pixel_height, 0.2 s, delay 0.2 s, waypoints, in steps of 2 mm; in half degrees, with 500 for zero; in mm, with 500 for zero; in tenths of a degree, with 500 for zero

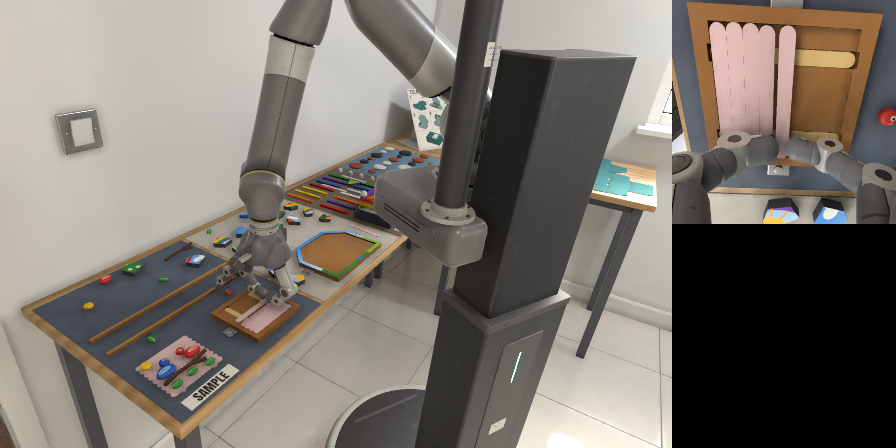R -129 594 792, 0 100 1, -83 -1 55, 5, tips 0 -17 158, 30 116 164, 0 12 160, -30 116 164. Base. Camera 1414, 2 45 89, 100 -4 0

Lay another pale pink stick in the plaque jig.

R266298409500500500499t500500499i500501499m500498499r500499501 B500500500
